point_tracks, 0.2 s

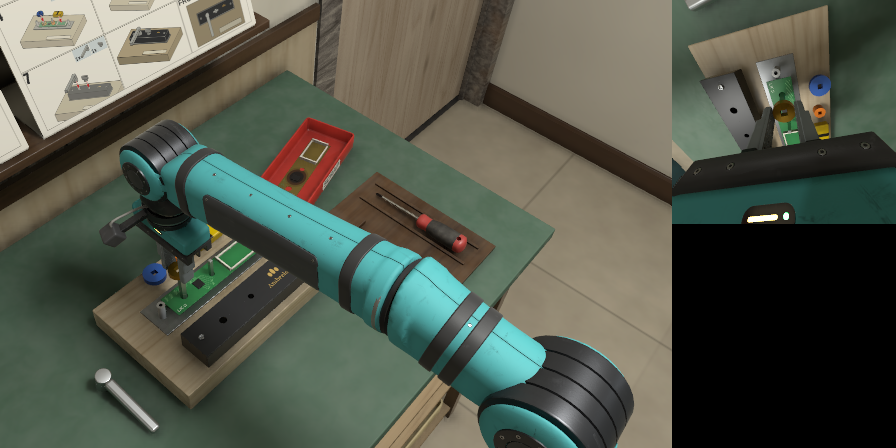R -239 65 1062, -8 65 75, -77 -52 37, 29. Base. Camera 992, 8 -65 -75
0: (169.0, 213.7, 0.972)
1: (187.7, 275.2, 1.053)
2: (165.5, 257.7, 1.071)
base: (0.000, 0.000, 0.000)

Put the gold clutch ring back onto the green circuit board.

0: (171.9, 217.5, 0.979)
1: (184.0, 273.3, 1.065)
2: (174.6, 265.9, 1.073)
